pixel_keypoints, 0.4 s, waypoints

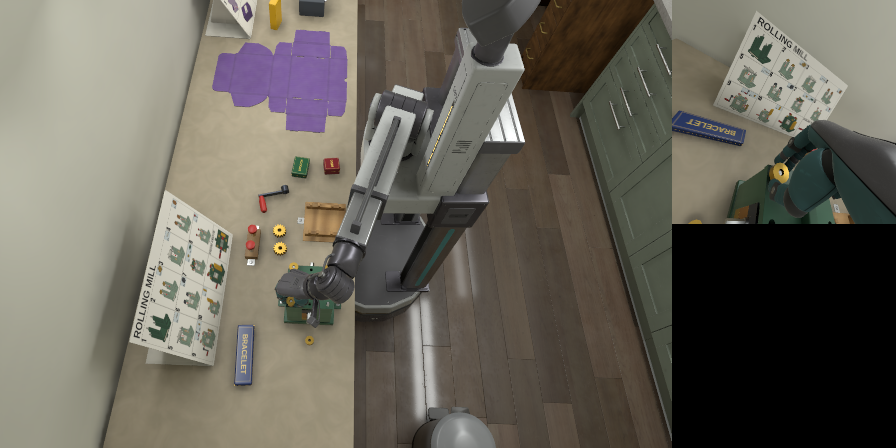R -120 206 1233, -6 48 87, -91 -38 15, 18, tips 16 31 121, 24 64 123, 6 65 122, -8 28 65, -17 31 57. Base. Camera 1370, 6 -47 -88

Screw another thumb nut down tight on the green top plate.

R453589500462617501446608500t500499500i500502500m500502500r500500501l500500501
